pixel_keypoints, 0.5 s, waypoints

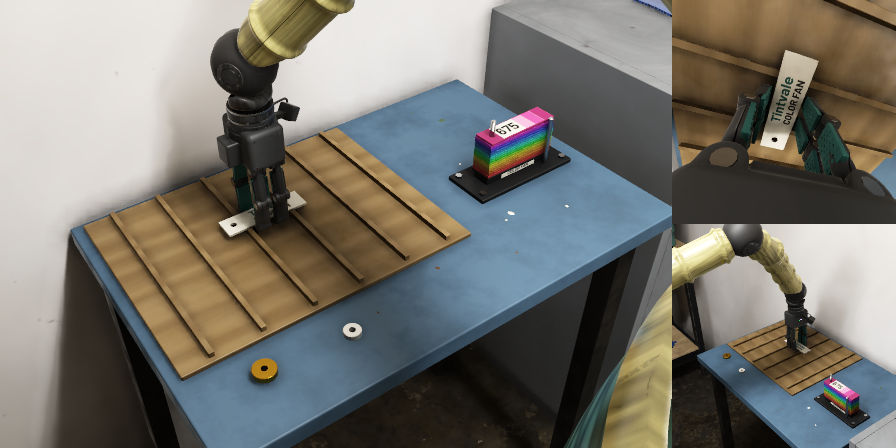R -108 -27 1114, 3 77 63, 55 51 -66, 43. Base. Camera 1500, -3 -77 -64

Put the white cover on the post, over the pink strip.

R417367499418458495433483504 B500500500
